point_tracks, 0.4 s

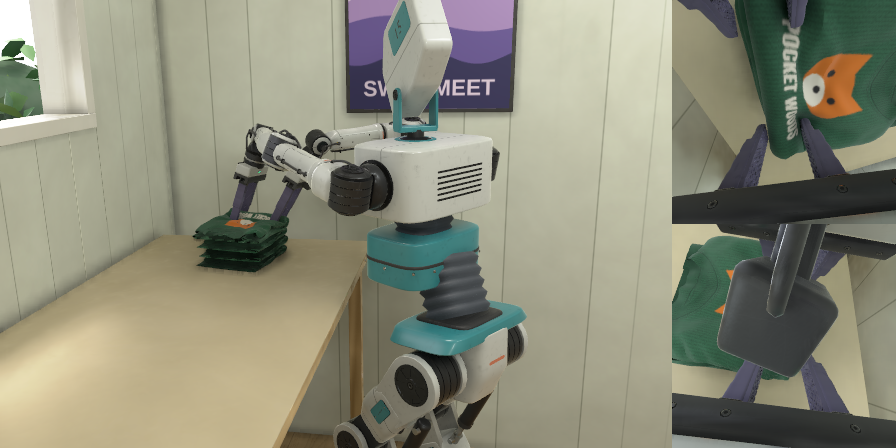R -172 -22 1966, -47 83 30, 32 -16 93, 46. L -299 -27 2008, -31 92 26, -32 15 -93, 47. Base. Camera 1379, -2 -97 -25
0: (295.8, 181.8, 1.930)
1: (273.5, 217.3, 1.935)
2: (282.3, 214.1, 1.997)
10: (248.7, 177.8, 1.977)
11: (232.8, 215.7, 1.977)
12: (242.9, 212.6, 2.039)
base: (0.000, 0.000, 0.000)

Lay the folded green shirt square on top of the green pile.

0: (296.9, 181.6, 1.940)
1: (273.7, 217.4, 1.938)
2: (284.5, 213.4, 2.014)
10: (250.1, 177.7, 1.986)
11: (233.2, 215.8, 1.980)
12: (245.4, 211.9, 2.056)
